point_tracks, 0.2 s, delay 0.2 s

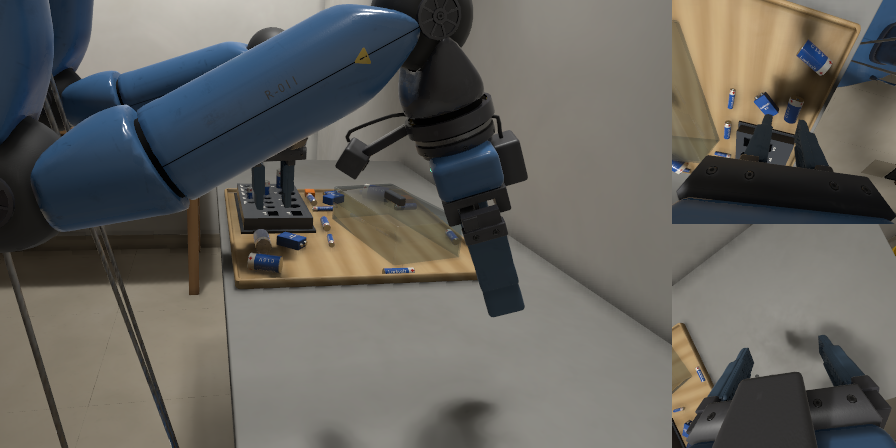R 140 39 484, 35 86 38, -7 43 -90, 94. L -101 -40 865, -6 88 46, -96 8 -28, 33. Base. Camera 1121, 7 -94 -32
0: (455.7, 143.7, 0.439)
1: (479.9, 237.2, 0.536)
2: (503.7, 301.5, 0.433)
10: (272.0, 125.3, 0.810)
11: (255.2, 198.9, 0.858)
12: (288.0, 196.6, 0.873)
base: (0.000, 0.000, 0.000)

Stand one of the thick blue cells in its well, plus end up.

0: (455.7, 143.4, 0.439)
1: (479.9, 236.9, 0.536)
2: (503.7, 301.2, 0.433)
10: (265.5, 152.8, 0.786)
11: (245.3, 220.3, 0.849)
12: (279.0, 220.2, 0.860)
